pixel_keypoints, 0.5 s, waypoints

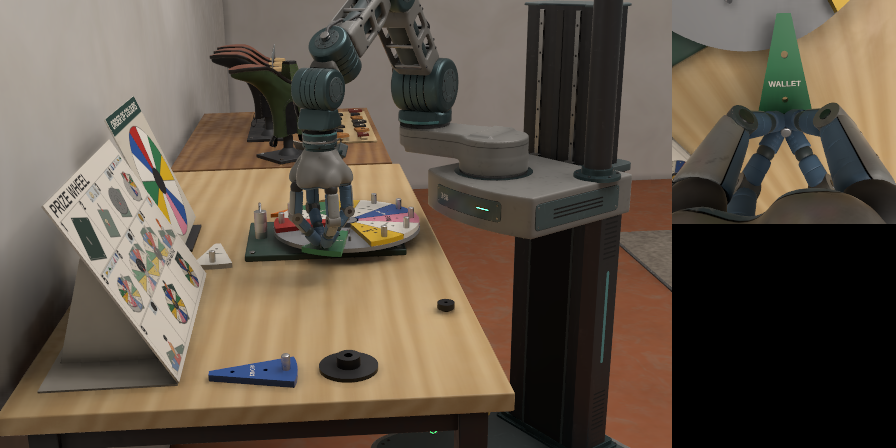R -23 21 1489, 2 95 30, 38 26 -89, 6, tips 0 -9 157, 12 0 157, 0 16 157, -13 0 157. Base. Camera 552, -3 -95 -30

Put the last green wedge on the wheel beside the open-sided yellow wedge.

R509397552507489548515492555t500514491i479500487m500478488r518500489 B500500500
